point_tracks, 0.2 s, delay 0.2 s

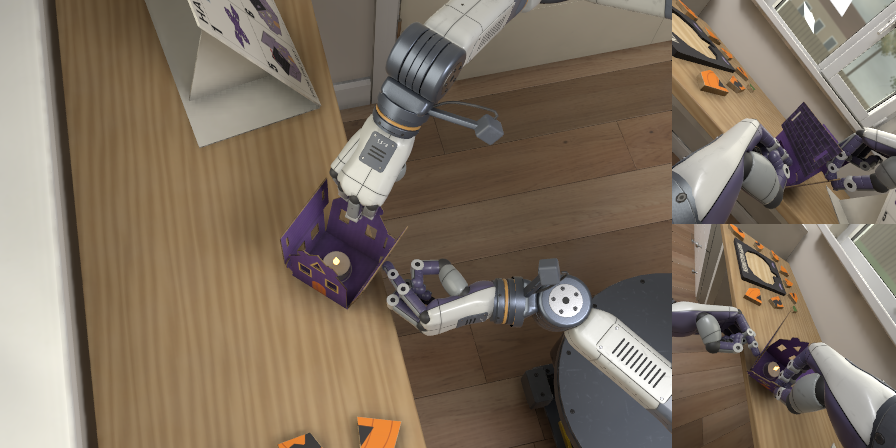R 44 -24 1138, -8 37 93, -53 77 -35, 0, tips 15 39 124, 20 51 125, 6 50 125, -10 43 56, -22 42 51. L 74 58 1148, -77 -57 30, 64 -69 32, 0, tips 21 -44 80, 17 -49 125, 6 -44 74, -10 -40 66, -22 -39 60. Camera 1835, -1 -43 -90
0: (380.8, 165.0, 1.027)
1: (373.1, 198.9, 1.142)
2: (365.2, 210.6, 1.135)
3: (0.015, 0.039, 0.124)
4: (0.020, 0.051, 0.125)
5: (0.006, 0.050, 0.125)
6: (-0.010, 0.043, 0.056)
7: (-0.022, 0.042, 0.051)
10: (465.5, 322.8, 1.111)
11: (395.9, 262.1, 1.151)
12: (386.4, 273.0, 1.144)
13: (0.021, -0.044, 0.080)
14: (0.017, -0.049, 0.125)
15: (0.006, -0.044, 0.074)
16: (-0.010, -0.040, 0.066)
17: (-0.022, -0.039, 0.060)

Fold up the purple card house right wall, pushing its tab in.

0: (380.4, 165.7, 1.029)
1: (373.4, 199.1, 1.144)
2: (365.5, 210.9, 1.137)
3: (0.016, 0.073, 0.106)
4: (0.020, 0.036, 0.118)
5: (0.005, 0.037, 0.117)
6: (-0.010, 0.044, 0.055)
7: (-0.021, 0.042, 0.051)
10: (458.4, 318.3, 1.110)
11: (389.0, 258.5, 1.152)
12: (379.5, 269.4, 1.146)
13: (0.021, -0.044, 0.081)
14: (0.016, -0.049, 0.125)
15: (0.006, -0.044, 0.075)
